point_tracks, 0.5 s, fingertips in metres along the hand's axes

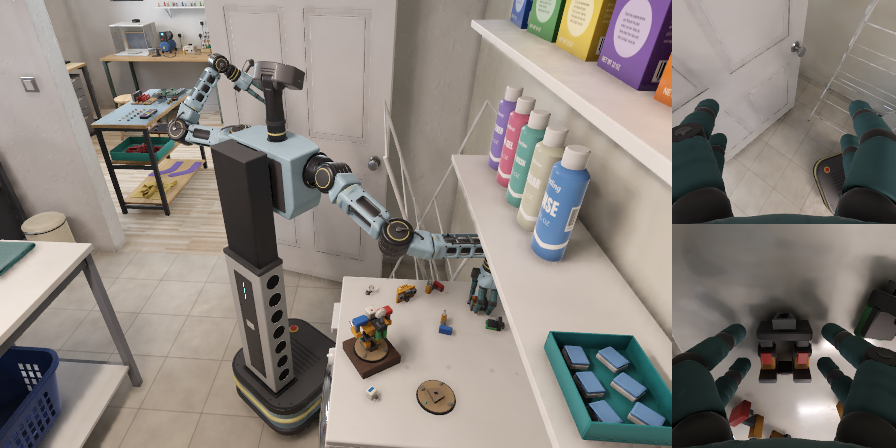R 459 245 1335, -7 83 55, -14 54 -83, 67, tips 19 -42 131, 19 42 131, -19 41 131, -19 -42 131. L -313 -552 1788, 66 35 66, 47 49 -73, 112, tips 19 66 131, 19 -66 131, -19 -66 131, -19 66 131. Base. Camera 958, -1 -84 -54
0: (489.8, 270.9, 1.269)
1: (477.5, 290.7, 1.371)
2: (481.5, 309.6, 1.299)
3 thumb: (0.019, -0.042, 0.131)
4 index: (0.019, 0.042, 0.131)
5 middle: (-0.019, 0.041, 0.131)
6 ring: (-0.019, -0.042, 0.131)
10: (238.7, 77.1, 1.708)
11: (267.1, 97.7, 1.740)
12: (256.4, 89.5, 1.836)
13 thumb: (0.019, 0.066, 0.131)
14 index: (0.019, -0.066, 0.131)
15 middle: (-0.019, -0.066, 0.131)
16 ring: (-0.019, 0.066, 0.131)
base: (0.000, 0.000, 0.000)

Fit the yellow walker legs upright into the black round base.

0: (489.3, 271.9, 1.271)
1: (477.2, 292.5, 1.370)
2: (480.8, 309.4, 1.305)
3 thumb: (0.019, -0.037, 0.131)
4 index: (0.019, 0.037, 0.131)
5 middle: (-0.019, 0.036, 0.131)
6 ring: (-0.019, -0.038, 0.131)
10: (238.7, 77.1, 1.708)
11: (267.1, 97.8, 1.740)
12: (256.4, 89.5, 1.836)
